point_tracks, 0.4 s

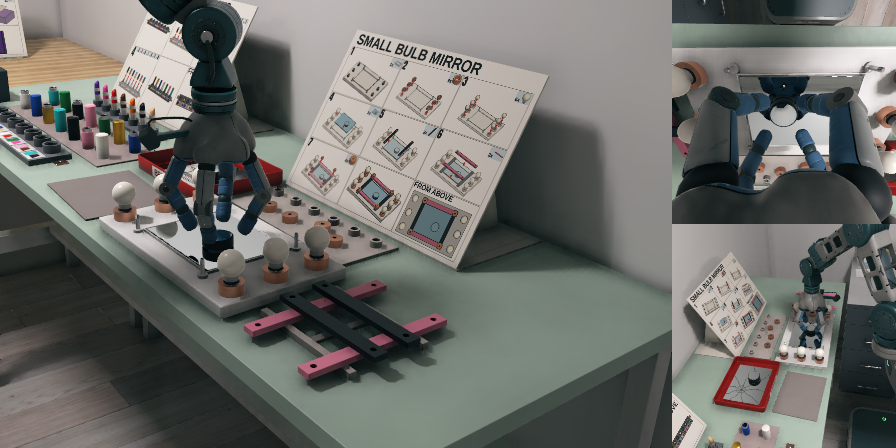R -166 -4 1142, -4 92 38, 11 -38 92, 57, tips 0 -38 157, 36 0 157, 0 38 157, -39 0 157. Camera 501, 4 -92 -38
0: (214.0, 136.9, 1.096)
1: (208.8, 230.6, 1.107)
2: (222.0, 210.0, 1.177)
3: (0.000, -0.038, 0.157)
4: (0.036, 0.000, 0.157)
5: (0.000, 0.038, 0.157)
6: (-0.039, 0.000, 0.157)

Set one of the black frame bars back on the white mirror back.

0: (241.2, 111.6, 1.026)
1: (221.5, 210.7, 1.039)
2: (260.0, 192.4, 1.105)
3: (0.000, -0.042, 0.158)
4: (0.040, 0.000, 0.157)
5: (0.000, 0.042, 0.157)
6: (-0.041, 0.000, 0.157)
